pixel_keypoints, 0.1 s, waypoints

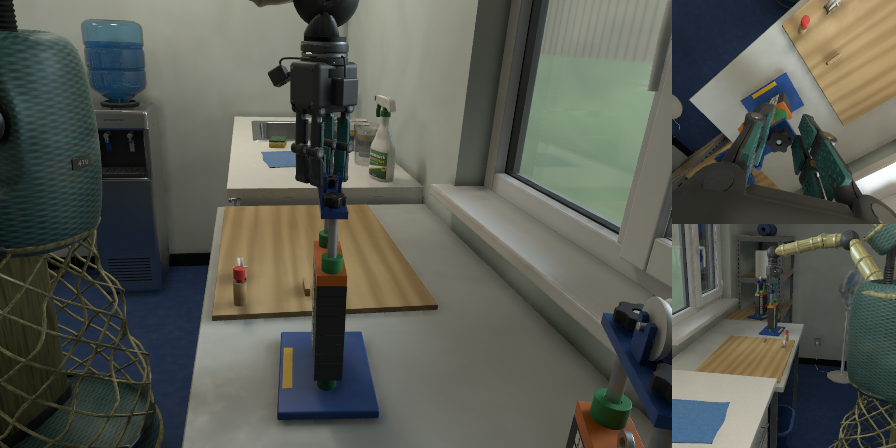R -20 -79 725, -3 94 35, 69 -23 69, 33. Base. Camera 494, 4 -94 -35

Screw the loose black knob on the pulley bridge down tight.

R495288509478416528507416488 B500500500
